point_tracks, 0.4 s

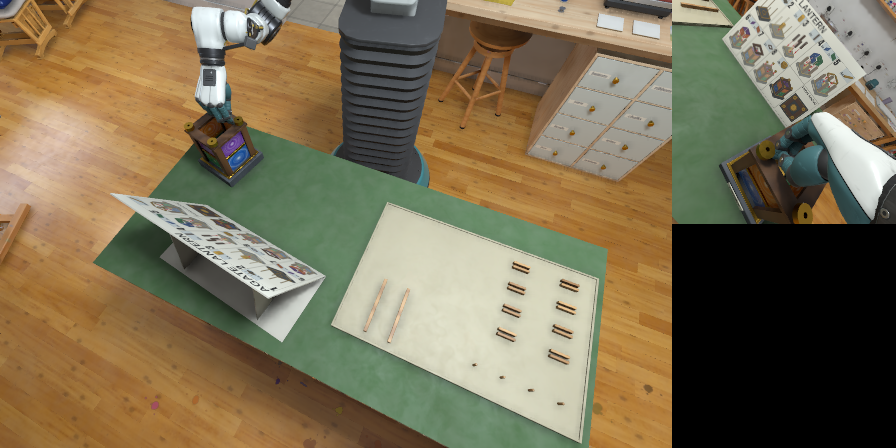R -296 -290 910, 4 48 88, -14 87 -47, 0, tips 17 53 117, 26 52 124, 6 42 117, -10 43 56, -22 42 51. Base. Camera 823, -4 -47 -88
0: (212.0, 80.7, 0.805)
1: (228.8, 115.3, 0.915)
2: (226.7, 120.6, 0.905)
3: (0.017, 0.053, 0.117)
4: (0.026, 0.052, 0.124)
5: (0.006, 0.042, 0.117)
6: (-0.010, 0.043, 0.056)
7: (-0.022, 0.042, 0.051)
base: (0.000, 0.000, 0.000)

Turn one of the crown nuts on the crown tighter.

0: (213.8, 79.8, 0.805)
1: (232.4, 109.8, 0.923)
2: (226.7, 124.7, 0.897)
3: (0.013, 0.020, 0.123)
4: (0.026, 0.073, 0.127)
5: (0.006, 0.071, 0.126)
6: (-0.010, 0.040, 0.065)
7: (-0.021, 0.040, 0.057)
